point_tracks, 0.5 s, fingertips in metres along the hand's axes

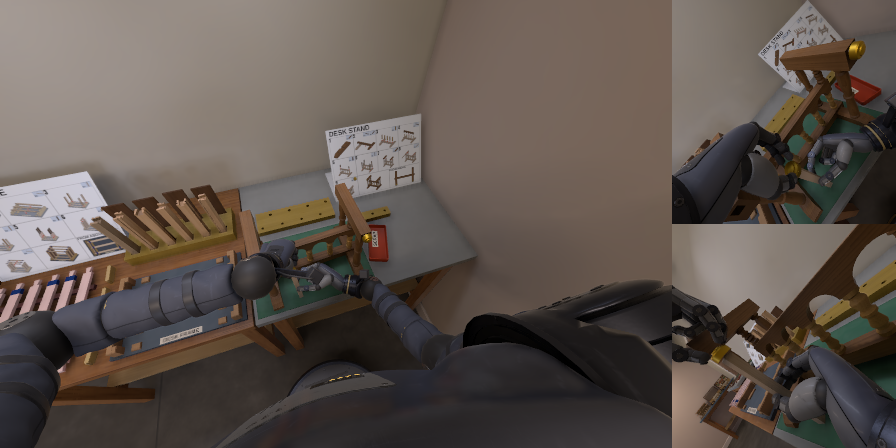R -111 183 743, -90 36 -25, -44 -74 51, 9, tips 16 35 124, 24 59 125, 6 59 125, -10 43 56, -22 42 51. L -119 114 637, 0 56 83, -5 83 -56, 17, tips 16 -30 125, 24 -61 126, 6 -63 125, -10 -40 66, -22 -39 59. Base. Head -18 55. Camera 809, 0 -57 -82
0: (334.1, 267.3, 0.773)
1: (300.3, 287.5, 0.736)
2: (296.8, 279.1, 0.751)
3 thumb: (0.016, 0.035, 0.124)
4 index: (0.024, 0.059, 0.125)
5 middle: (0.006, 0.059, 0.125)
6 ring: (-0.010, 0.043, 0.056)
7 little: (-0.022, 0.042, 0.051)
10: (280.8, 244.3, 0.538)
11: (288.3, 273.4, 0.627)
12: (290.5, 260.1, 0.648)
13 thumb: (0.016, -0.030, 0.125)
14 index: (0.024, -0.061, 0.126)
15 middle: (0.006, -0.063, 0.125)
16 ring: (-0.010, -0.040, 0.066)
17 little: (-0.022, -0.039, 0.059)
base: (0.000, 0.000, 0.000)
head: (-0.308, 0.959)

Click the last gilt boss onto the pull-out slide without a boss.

0: (334.2, 267.9, 0.775)
1: (300.0, 286.9, 0.740)
2: (297.6, 281.2, 0.750)
3 thumb: (0.013, 0.043, 0.122)
4 index: (0.023, 0.055, 0.124)
5 middle: (0.006, 0.055, 0.123)
6 ring: (-0.011, 0.043, 0.056)
10: (280.4, 242.9, 0.535)
11: (288.4, 270.8, 0.626)
12: (290.0, 260.5, 0.642)
13 thumb: (0.015, -0.029, 0.125)
14 index: (0.024, -0.051, 0.126)
15 middle: (0.006, -0.052, 0.126)
17 little: (-0.021, -0.039, 0.059)
head: (-0.306, 0.960)
